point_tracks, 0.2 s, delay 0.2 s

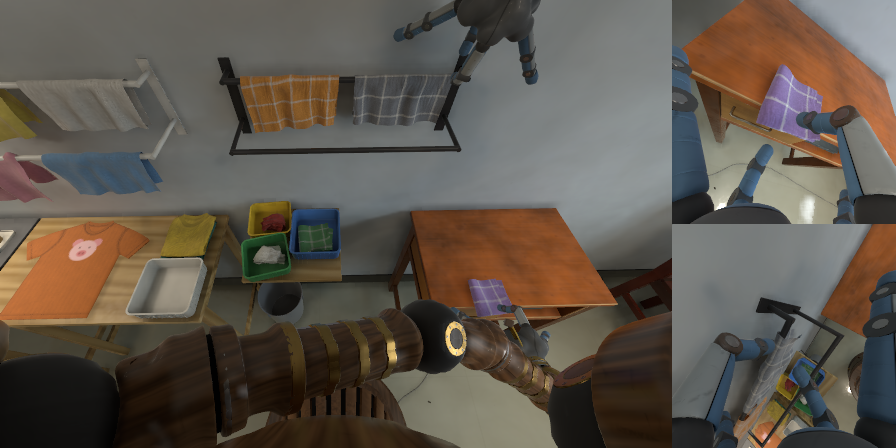R 266 -344 556, -1 10 99, -33 94 -10, 44, tips 0 -32 179, 144 0 160, 0 32 179, -143 0 160. L 506 300 825, 8 -29 95, 24 -92 -30, 55, tips 0 37 179, 146 0 158, 0 -37 178, -146 0 157. Base. Head 0 54. Camera 860, 0 -58 -82
0: (495.6, 8.6, 0.437)
1: (464.9, 47.4, 0.559)
2: (456.3, 73.8, 0.553)
3: (0.000, -0.032, 0.179)
4: (0.144, 0.000, 0.160)
5: (0.000, 0.032, 0.179)
6: (-0.143, 0.000, 0.160)
10: (518.3, 346.5, 0.711)
11: (501.0, 308.5, 0.814)
12: (491.0, 328.0, 0.837)
13: (0.000, 0.037, 0.179)
14: (0.146, 0.000, 0.158)
15: (0.000, -0.037, 0.178)
16: (-0.146, 0.000, 0.157)
base: (0.000, 0.000, 0.000)
head: (-0.002, 0.951)

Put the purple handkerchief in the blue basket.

0: (492.0, 7.1, 0.438)
1: (462.1, 45.3, 0.560)
2: (453.5, 72.0, 0.554)
4: (0.146, 0.000, 0.157)
6: (-0.147, 0.000, 0.156)
10: (519.2, 346.5, 0.713)
11: (502.4, 308.8, 0.817)
12: (492.4, 328.1, 0.839)
